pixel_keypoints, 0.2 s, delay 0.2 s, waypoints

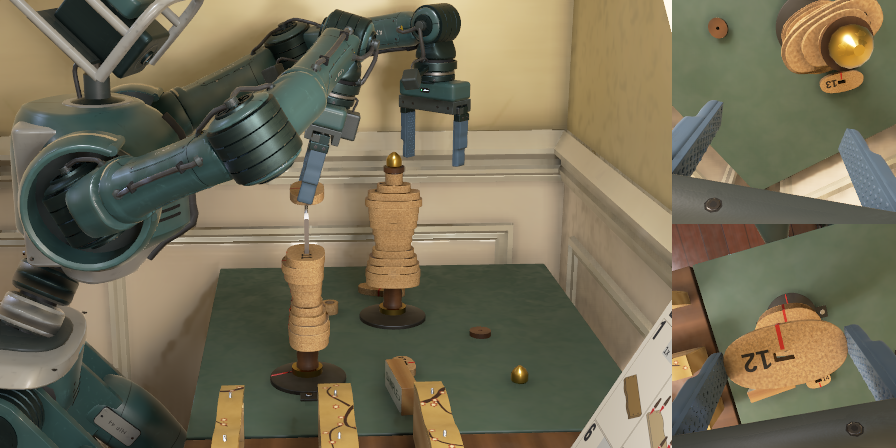R -39 -53 1499, -26 93 26, -1 -27 96, 91. L 157 -114 1774, 0 96 27, -72 -19 67, 92. Base. Camera 644, 0 -96 -27

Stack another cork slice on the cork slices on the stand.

R493324501470463503471435500 L597284500 B499500500
